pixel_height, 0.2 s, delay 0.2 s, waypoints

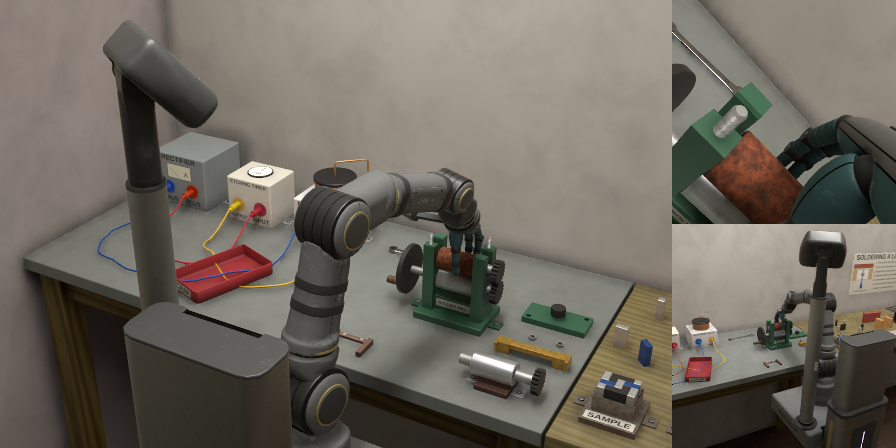R 224 840 1503, 0 100 0, 51 0 86, 55, tips 12 6 105, 18 73 106, 4 73 105. Base. Camera 961, -1 45 89, 100 1 0

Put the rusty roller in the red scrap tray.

R462264113500500500499t500501500i500499500m500499500 B500500500
